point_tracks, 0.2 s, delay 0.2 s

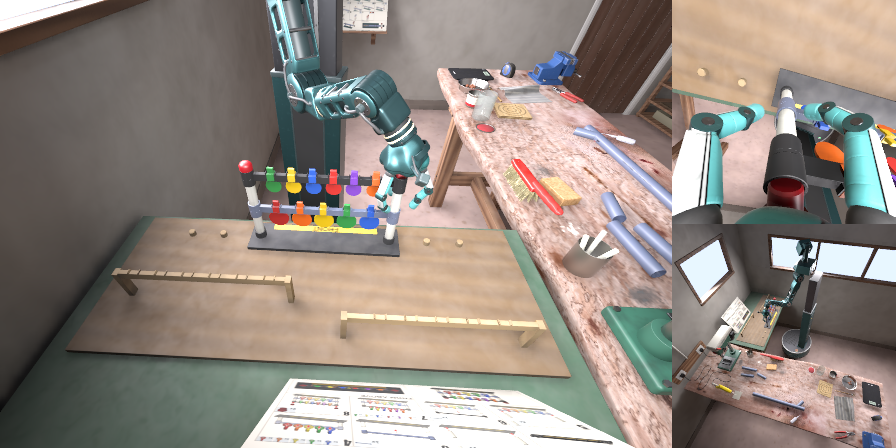R 141 -55 694, 2 72 70, -95 -21 24, 54, tips 0 -35 152, 31 18 152, -31 18 152. Base. Camera 612, 1 -71 -71
0: (403.7, 153.3, 0.610)
1: (412.7, 202.3, 0.685)
2: (380.5, 196.2, 0.703)
3: (0.000, -0.035, 0.152)
4: (0.031, 0.018, 0.152)
5: (-0.031, 0.018, 0.152)
base: (0.000, 0.000, 0.000)

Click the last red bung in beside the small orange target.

0: (403.0, 158.3, 0.618)
1: (410.7, 205.9, 0.695)
2: (378.9, 199.2, 0.711)
4: (0.030, 0.017, 0.152)
